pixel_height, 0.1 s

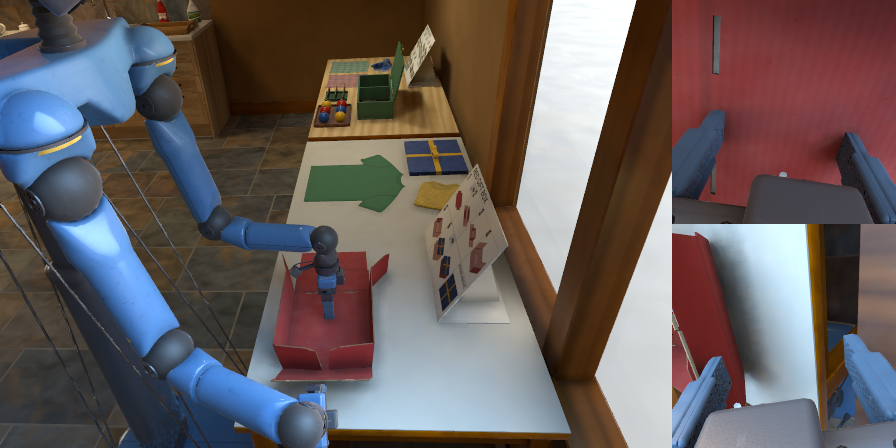R -87 884 593, 7 79 62, 1 62 -79, 94. L -76 960 1008, 0 100 0, -5 0 -100, 93. Base. Camera 974, -3 56 83, 100 6 0

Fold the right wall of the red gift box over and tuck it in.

R320410088500500501500 L329304006501501500501 B500500500
